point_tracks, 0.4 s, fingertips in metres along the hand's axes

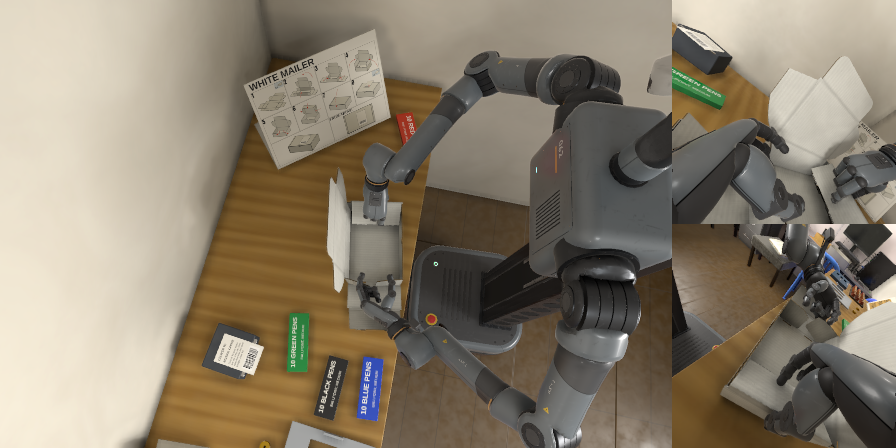R 124 -38 1328, 3 12 99, -11 99 -11, 26, tips 18 14 124, 26 69 124, 6 45 64, -14 43 57. L 111 154 1240, 6 -85 52, 99 -1 -12, 39, tips 17 -8 123, 27 -84 125, 6 -44 75, -13 -40 67. Base. Camera 1309, -1 -33 -94
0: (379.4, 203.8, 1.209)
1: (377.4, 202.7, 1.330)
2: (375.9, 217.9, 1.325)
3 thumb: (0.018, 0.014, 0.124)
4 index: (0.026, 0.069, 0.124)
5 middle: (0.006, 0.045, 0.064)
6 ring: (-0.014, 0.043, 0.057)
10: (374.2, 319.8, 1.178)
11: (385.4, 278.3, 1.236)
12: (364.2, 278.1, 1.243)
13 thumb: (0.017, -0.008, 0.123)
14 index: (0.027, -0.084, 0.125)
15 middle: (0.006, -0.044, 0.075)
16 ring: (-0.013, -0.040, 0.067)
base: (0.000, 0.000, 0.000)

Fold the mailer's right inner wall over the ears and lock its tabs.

0: (379.7, 202.4, 1.215)
1: (376.9, 206.2, 1.336)
2: (375.9, 215.7, 1.331)
3 thumb: (0.019, 0.049, 0.115)
4 index: (0.024, 0.044, 0.115)
5 middle: (0.006, 0.044, 0.065)
6 ring: (-0.014, 0.042, 0.059)
10: (373.3, 312.0, 1.194)
11: (384.1, 271.4, 1.253)
12: (363.0, 271.1, 1.258)
13 thumb: (0.017, -0.009, 0.124)
16 ring: (-0.013, -0.039, 0.067)
